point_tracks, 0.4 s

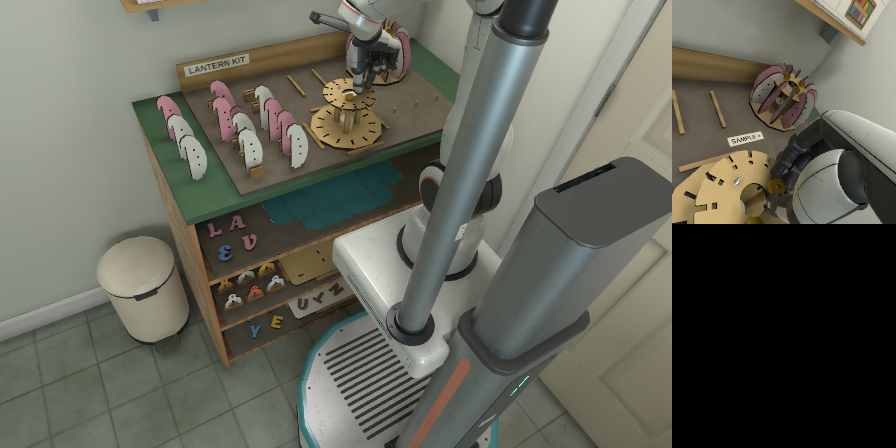R 69 -374 1245, -8 65 75, 40 -67 62, 16, tips 21 48 177, 34 87 178, 9 83 179, -14 57 93, -30 55 85. Base. Camera 1699, 7 -65 -75
0: (366.7, 39.9, 1.154)
1: (358.5, 85.9, 1.234)
2: (363.4, 79.3, 1.256)
3: (0.021, 0.048, 0.177)
4: (0.034, 0.087, 0.178)
5: (0.009, 0.083, 0.179)
6: (-0.014, 0.057, 0.093)
7: (-0.030, 0.055, 0.085)
base: (0.000, 0.000, 0.000)

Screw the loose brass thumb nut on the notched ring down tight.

0: (365.9, 40.1, 1.156)
1: (357.2, 83.3, 1.243)
2: (364.1, 82.2, 1.249)
3: (0.022, 0.059, 0.174)
4: (0.033, 0.080, 0.176)
5: (0.009, 0.080, 0.176)
6: (-0.014, 0.057, 0.086)
7: (-0.029, 0.057, 0.078)
